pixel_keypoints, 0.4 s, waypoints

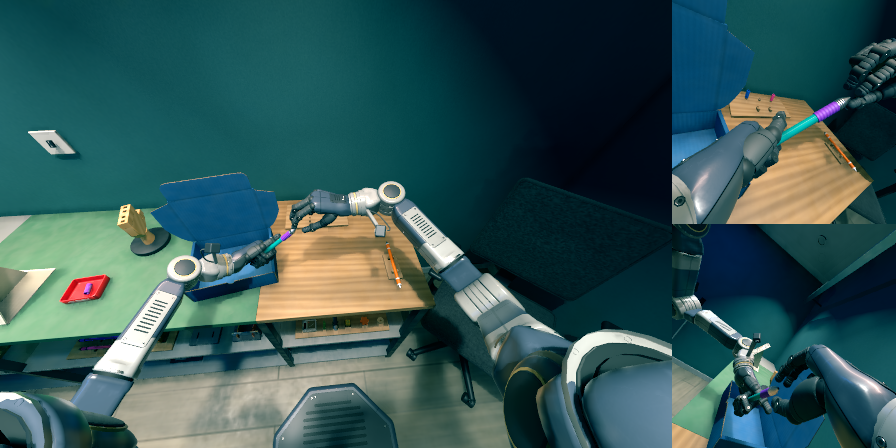R -90 5 579, -73 52 44, -68 -46 -57, 20, tips 15 29 125, 24 64 125, 6 64 125, -10 41 66, -21 39 59. L -159 112 655, 87 41 29, -9 70 -71, 0, tips 54 -100 78, 23 -46 56, 5 -43 52, -13 -41 46, -29 -38 46. Base. Head -5 48. Camera 1482, 0 -67 -74

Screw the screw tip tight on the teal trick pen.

R497464509467502510459503501t500499500i501500500m500500500r500500500l500500500 L405533500t500500500i500499499m500498501r500498499l500499500 B500500500 E500500
